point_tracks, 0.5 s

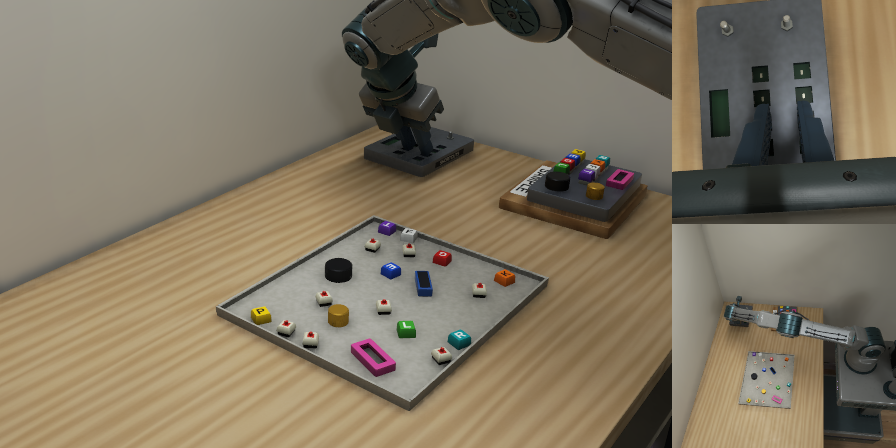R 124 -121 1273, 32 58 75, 77 30 -56, 21. Base. Camera 1318, 2 -89 -45
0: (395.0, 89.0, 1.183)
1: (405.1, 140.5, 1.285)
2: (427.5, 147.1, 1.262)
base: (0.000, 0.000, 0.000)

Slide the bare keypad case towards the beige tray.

0: (384.8, 100.9, 1.134)
1: (401.7, 155.6, 1.229)
2: (413.1, 159.1, 1.218)
